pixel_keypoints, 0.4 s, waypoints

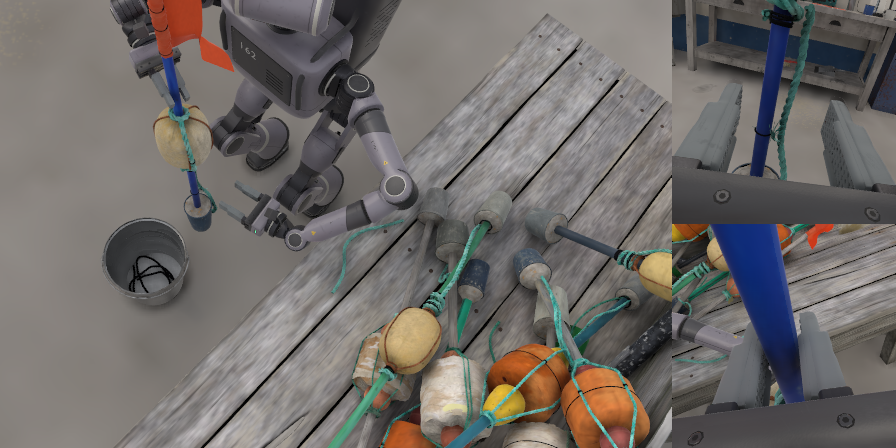R -334 -265 1409, 47 88 6, -83 47 -30, 25. L -273 -74 1750, -84 -53 9, 52 -76 39, 60. Camera 2450, 11 -39 -91

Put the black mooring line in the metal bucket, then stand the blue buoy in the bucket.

R286282559308357552299361558 L433493500404439500387473500
